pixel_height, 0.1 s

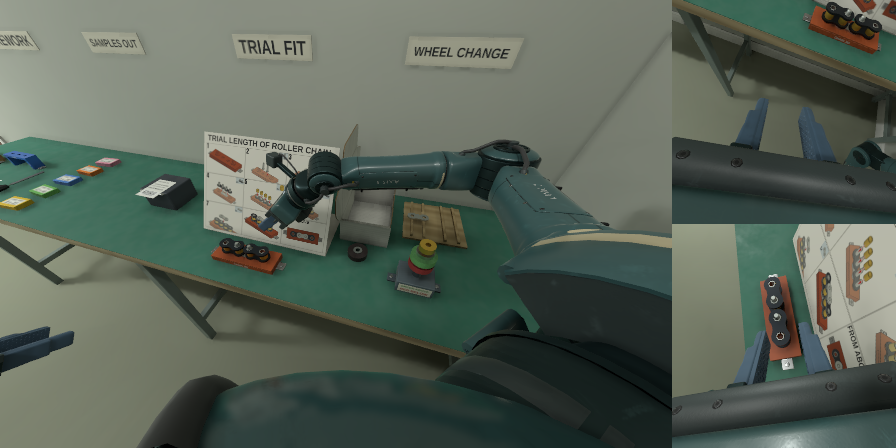R -160 352 404, -67 71 21, 28 -1 96, 34. L -443 362 138, 12 70 70, 99 -1 -16, 36. Base. Head -29 42. Camera 508, 0 67 74, 100 0 0

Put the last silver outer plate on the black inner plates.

R281204199500500500503 L048337146 E500500
